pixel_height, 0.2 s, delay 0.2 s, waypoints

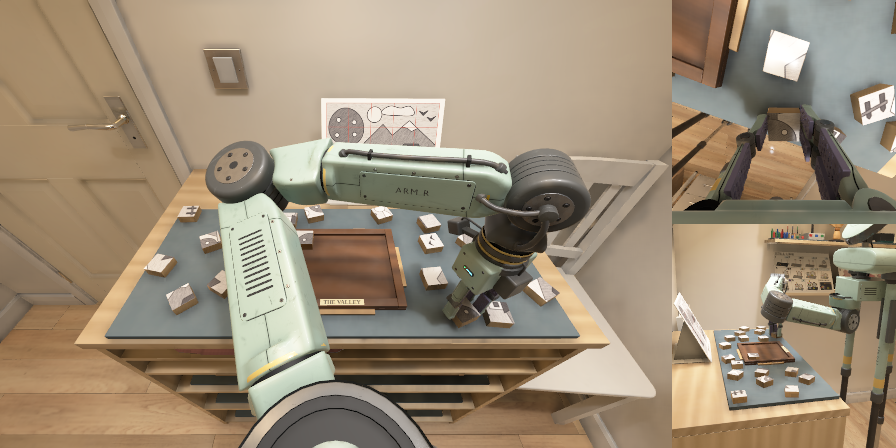R 220 419 226, 0 100 0, 93 0 38, 39. Base. Head 0 45. Camera 467, 0 70 71, 100 0 0

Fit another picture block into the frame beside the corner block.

R450286084500468500492 B500500500 E496505
